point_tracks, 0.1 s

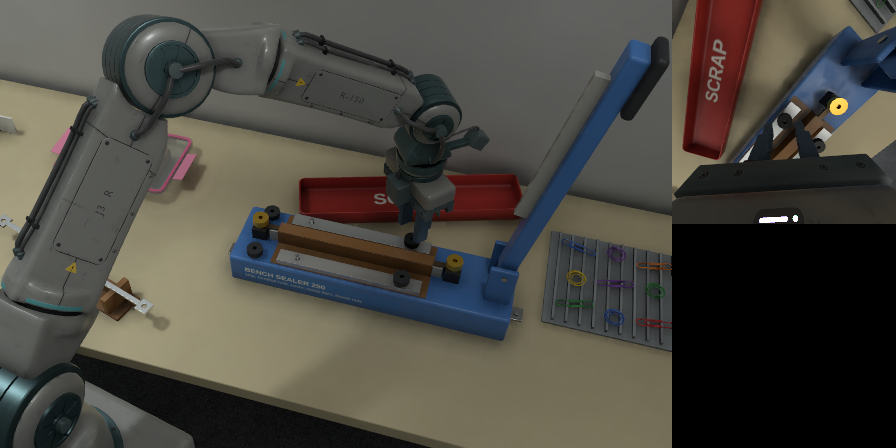R 116 2 1126, -1 66 75, 48 66 -58, 31. Base. Camera 951, 2 -66 -75
0: (419.8, 166.9, 1.036)
1: (403.3, 213.5, 1.141)
2: (421.6, 235.8, 1.112)
base: (0.000, 0.000, 0.000)

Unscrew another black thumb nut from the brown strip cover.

0: (419.4, 169.0, 1.039)
1: (403.0, 215.3, 1.144)
2: (421.3, 237.6, 1.115)
